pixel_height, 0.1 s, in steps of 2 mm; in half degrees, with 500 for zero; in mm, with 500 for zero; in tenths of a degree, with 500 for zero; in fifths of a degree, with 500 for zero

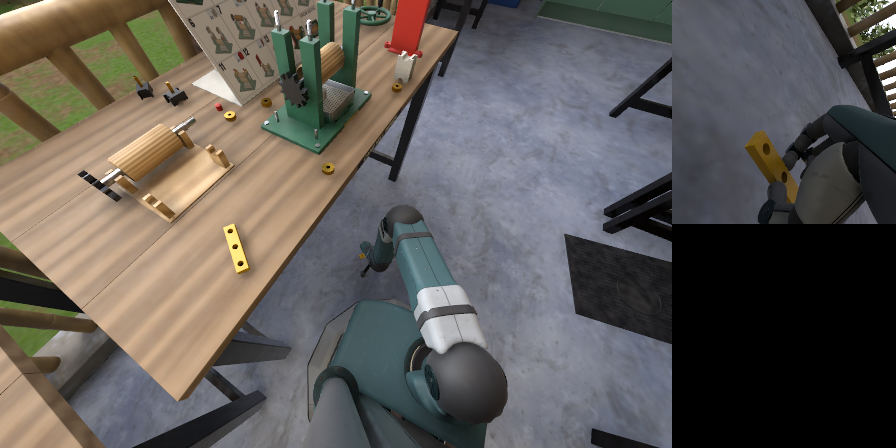R 163 1085 439, 26 96 13, -45 0 89, 7, tips 18 31 107, 19 61 109, 6 44 64. Base. Head 26 61. Camera 1138, 0 87 49, 100 0 0

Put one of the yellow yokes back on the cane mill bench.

R368251036500500500493t500508496i501490495m500501498 B500500500
